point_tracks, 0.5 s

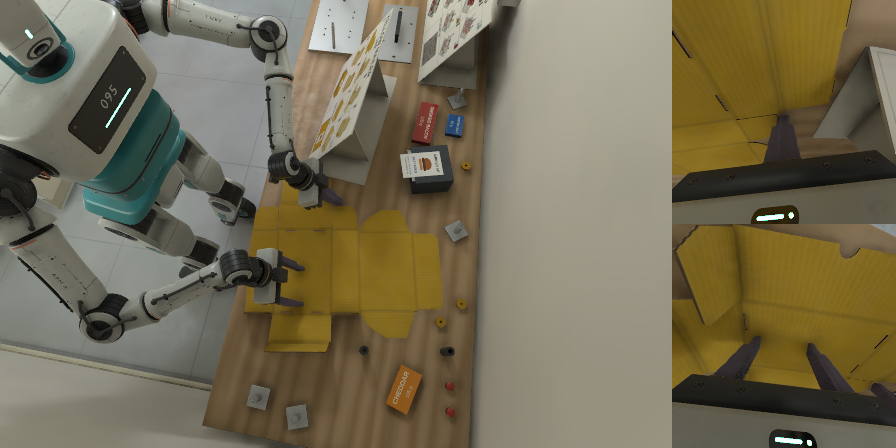R -103 170 1023, 44 30 85, 0 -94 34, 86. L 4 -67 1106, 50 29 81, 1 -94 33, 0. Base. Camera 1815, -4 -34 -94
0: (272.3, 277.0, 0.921)
1: (296.9, 304.5, 1.005)
2: (298.4, 266.0, 1.041)
10: (314.3, 185.5, 1.008)
11: (336.5, 197.4, 1.109)
12: (336.5, 203.6, 1.103)
base: (0.000, 0.000, 0.000)

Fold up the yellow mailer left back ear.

0: (273.9, 277.7, 0.935)
1: (297.4, 305.0, 1.019)
2: (298.9, 266.9, 1.055)
10: (314.4, 184.9, 0.990)
11: (336.9, 197.3, 1.090)
12: (336.8, 203.6, 1.084)
